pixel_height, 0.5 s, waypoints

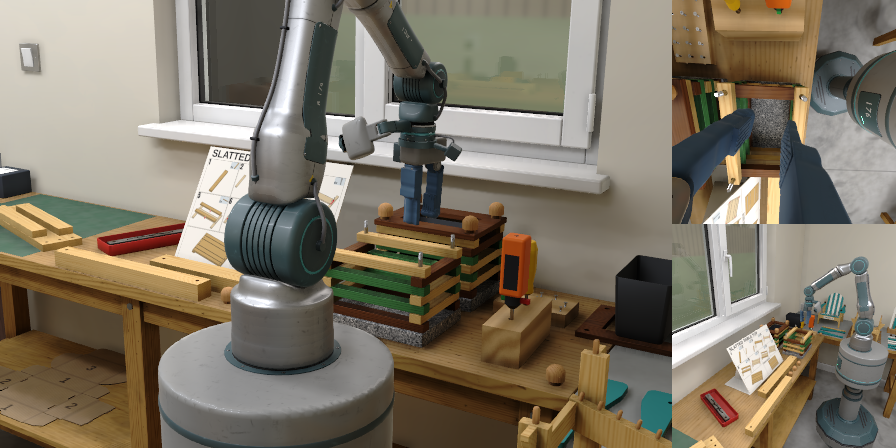R 145 411 1547, -3 100 -1, -72 -2 -69, 38. Base. Camera 647, 0 27 96, 100 0 0

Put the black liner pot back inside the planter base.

R482206253500544499504 B500500500
